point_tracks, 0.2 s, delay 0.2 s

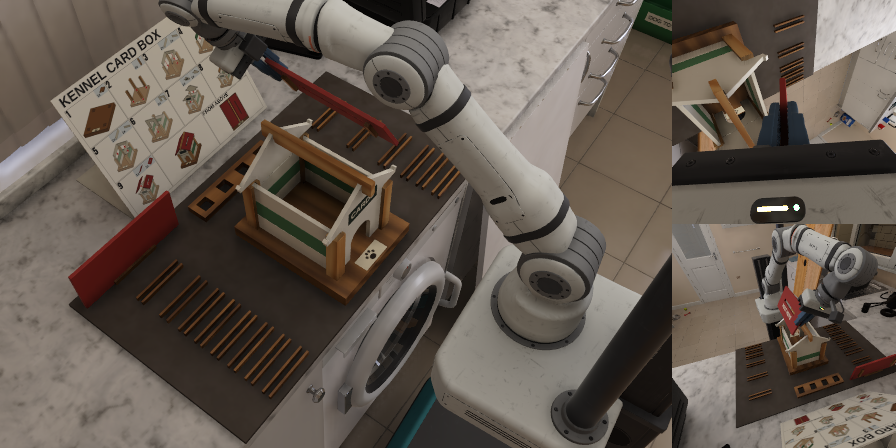R -104 -274 1274, 57 34 75, 53 -85 -2, 8. Base. Camera 1213, 0 -59 -81
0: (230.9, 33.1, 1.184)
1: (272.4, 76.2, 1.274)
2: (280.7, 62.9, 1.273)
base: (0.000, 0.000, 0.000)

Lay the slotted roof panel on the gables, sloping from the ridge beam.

0: (229.3, 86.9, 1.258)
1: (281.7, 100.1, 1.342)
2: (285.3, 90.3, 1.333)
base: (0.000, 0.000, 0.001)
